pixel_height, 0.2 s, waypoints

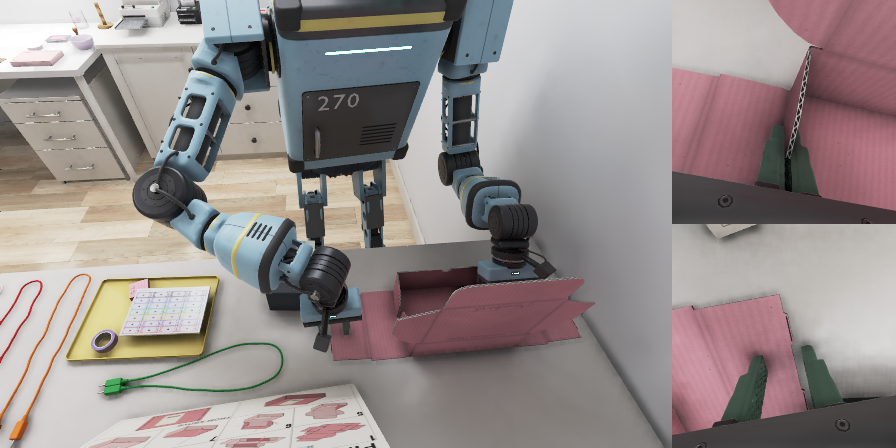R 5 678 318, 8 100 1, -99 8 -10, 35. L 369 668 346, 6 82 -57, -100 0 -10, 2. Base. Camera 693, 1 74 67, 100 -1 0

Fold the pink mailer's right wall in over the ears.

R338329012500500499499 L503316018500500500498 B500500500
